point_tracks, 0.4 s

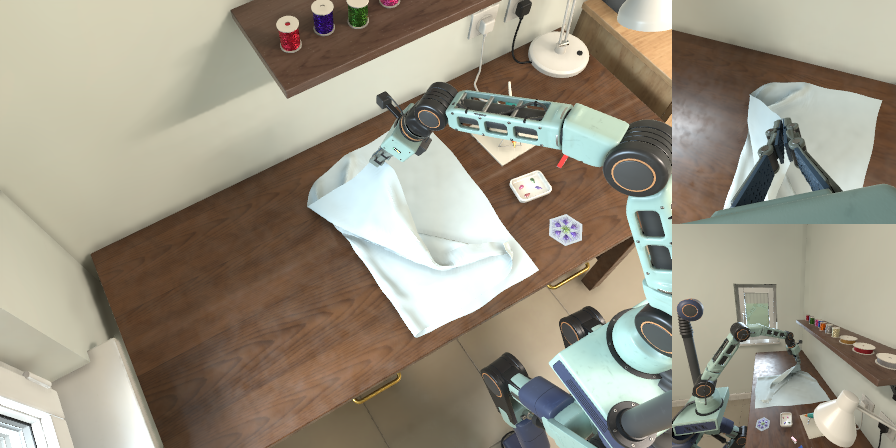R 97 -151 1311, -32 23 92, 48 -80 37, 1. Camera 1285, -5 -47 -88
0: (399.5, 137.6, 1.201)
1: (375.2, 160.5, 1.307)
2: (379.4, 153.4, 1.315)

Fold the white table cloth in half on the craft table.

0: (415.1, 120.2, 1.256)
1: (390.2, 138.3, 1.366)
2: (395.3, 132.8, 1.372)
